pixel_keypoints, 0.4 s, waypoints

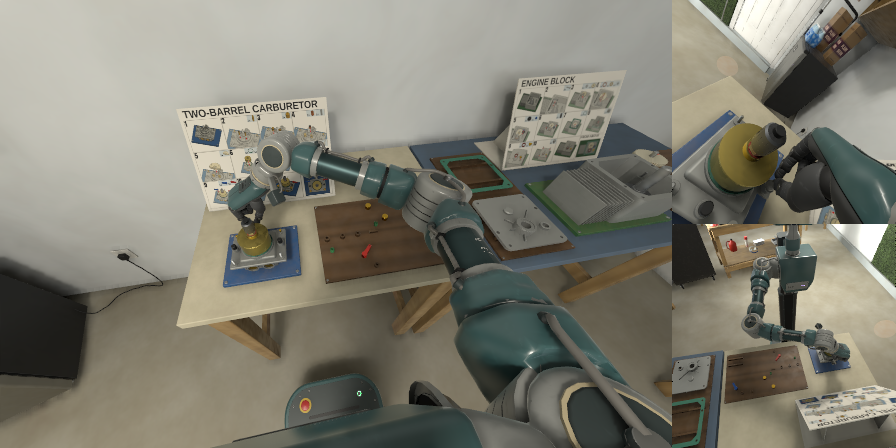R -218 -8 595, -3 57 82, -98 16 -15, 0, tips 14 40 123, 18 52 125, 6 43 68, -10 41 61, -21 40 55. Base. Head -10 52. Camera 549, 0 -62 -79

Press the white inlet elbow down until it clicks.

R412437488431485491418488487t500485501i498516501m500500506r500500504l500499504 B500500501
